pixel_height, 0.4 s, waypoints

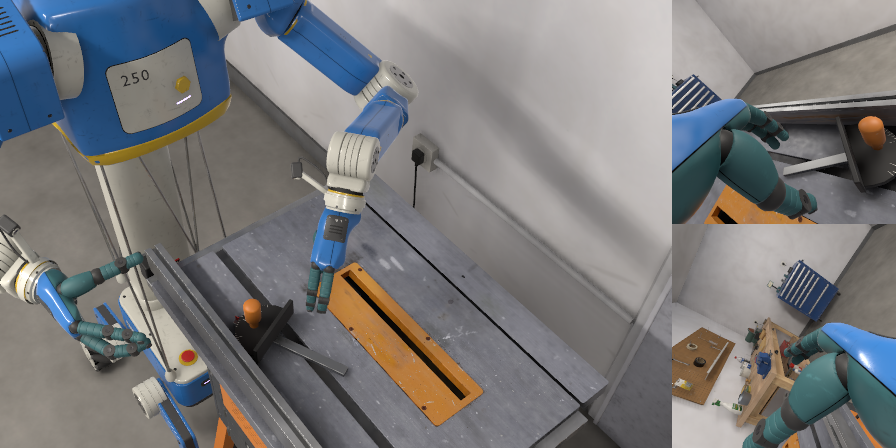R -257 817 606, 98 -12 14, 17 23 -96, 96, tips 15 -12 123, 21 106 124, 4 106 125. L -22 994 767, -16 98 -8, 10 9 99, 70, tips 15 -4 125, 21 -90 126, 4 -89 126. Camera 1119, 1 74 67, 100 -1 0

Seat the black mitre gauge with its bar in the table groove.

R136298302 L294281127511454523501t500500500i500500500m500500500
